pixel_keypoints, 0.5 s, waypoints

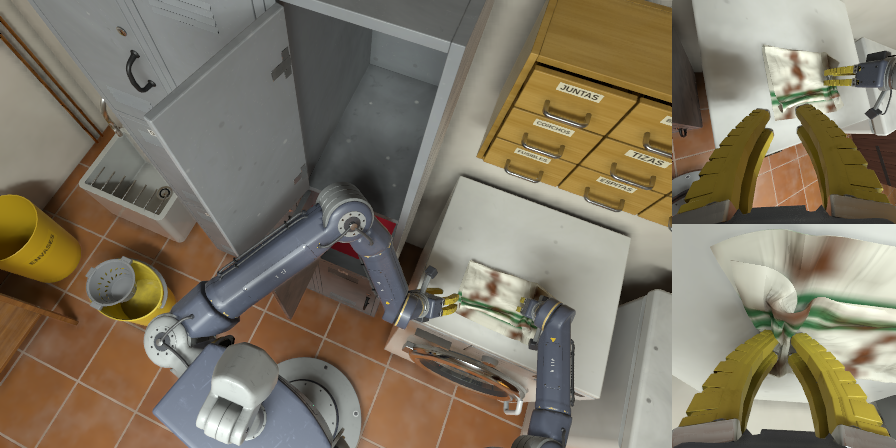R 603 263 1367, 15 8 98, -91 -37 17, 12. L 325 219 1281, 69 2 73, 71 18 -68, 32. Camera 2229, -1 -39 -92

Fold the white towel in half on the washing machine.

R701632503694627503687623502 L587616501616613503602606498
